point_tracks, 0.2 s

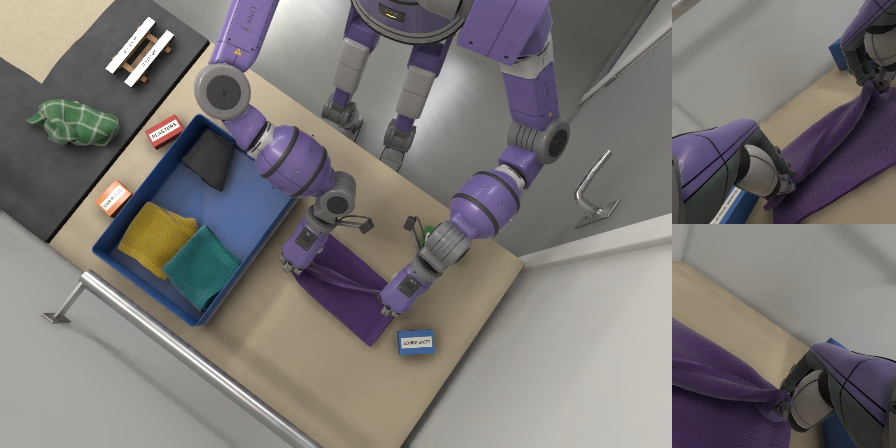R -72 82 1268, -11 28 95, -63 72 -29, 1, tips 13 44 121, 19 59 125, 3 60 125, -12 54 122. L 110 161 1255, -14 31 94, 63 -70 33, 0, tips 16 -42 125, 22 -52 126, 3 -51 125, -12 -43 120. Base. Camera 1302, 0 -15 -99
0: (306.0, 247.1, 1.153)
1: (305.5, 256.8, 1.271)
2: (299.3, 263.8, 1.265)
3: (0.013, 0.044, 0.121)
4: (0.019, 0.059, 0.125)
5: (0.003, 0.060, 0.125)
6: (-0.012, 0.054, 0.122)
10: (399.4, 285.6, 1.143)
11: (388.4, 293.8, 1.259)
12: (382.9, 300.6, 1.252)
13: (0.016, -0.042, 0.125)
14: (0.022, -0.052, 0.126)
15: (0.003, -0.051, 0.125)
16: (-0.012, -0.043, 0.120)
base: (0.000, 0.000, 0.000)

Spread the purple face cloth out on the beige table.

0: (306.8, 246.6, 1.158)
1: (307.3, 255.1, 1.276)
2: (301.4, 261.9, 1.271)
3: (0.018, 0.064, 0.111)
4: (0.020, 0.043, 0.118)
5: (0.004, 0.050, 0.121)
10: (399.1, 286.5, 1.150)
11: (390.5, 291.7, 1.268)
12: (385.0, 298.6, 1.263)
13: (0.019, -0.075, 0.109)
14: (0.018, -0.030, 0.116)
15: (0.004, -0.042, 0.120)
